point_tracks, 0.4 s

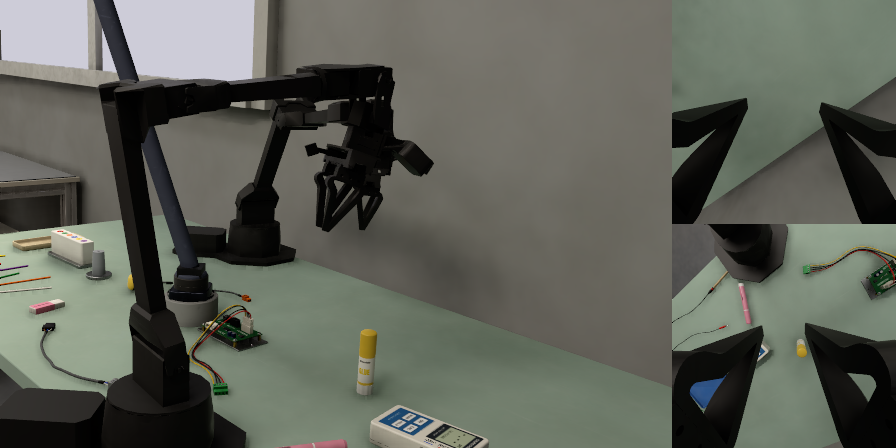R -12 -3 997, -31 95 6, -23 -14 96, 38. L 53 -9 1361, -10 96 25, 2 -25 97, 66. Camera 483, 6 -97 -22
0: (353.6, 137.1, 0.990)
1: (330.9, 223.5, 0.969)
2: (321.8, 217.8, 1.025)
10: (370.4, 155.3, 1.331)
11: (362.9, 212.9, 1.403)
12: (363.7, 224.2, 1.319)

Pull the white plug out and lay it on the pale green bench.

0: (338.1, 159.7, 1.088)
1: (311.7, 234.9, 1.054)
2: (297.9, 229.9, 1.108)
10: (378.9, 144.0, 1.366)
11: (371.0, 200.9, 1.438)
12: (372.3, 210.9, 1.354)
